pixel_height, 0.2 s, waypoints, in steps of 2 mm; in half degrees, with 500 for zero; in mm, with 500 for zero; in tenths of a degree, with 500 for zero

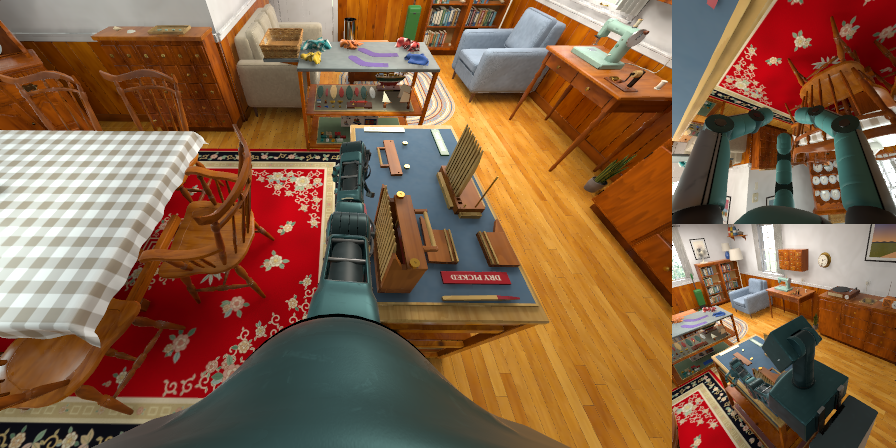R 14 627 641, -42 84 35, -90 -33 -30, 31, tips 0 -24 152, 21 12 152, -21 12 152. Base. Camera 1588, 0 81 59, 100 0 0

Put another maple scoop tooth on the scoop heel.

R344186479497475482501t500500500i500500500m500500500 B500500500
